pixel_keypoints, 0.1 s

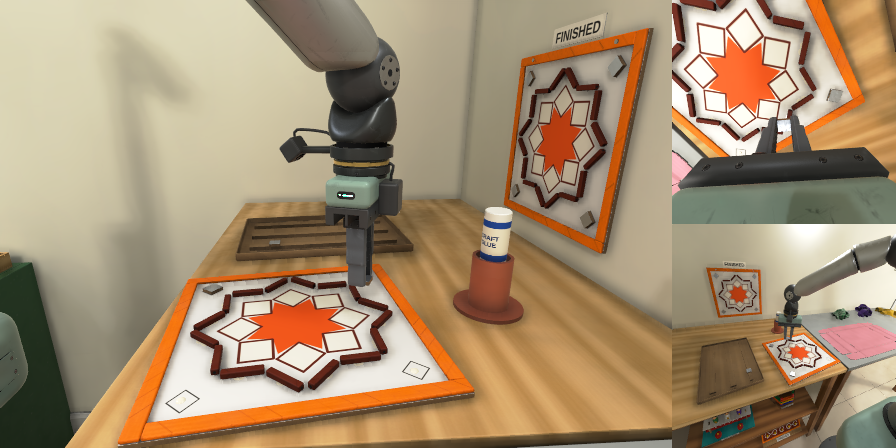R 30 57 464, 1 96 30, 33 -28 90, 18. Base. Camera 1024, -1 -96 -29

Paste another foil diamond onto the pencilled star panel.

R544438394536607405546588400 B500500500
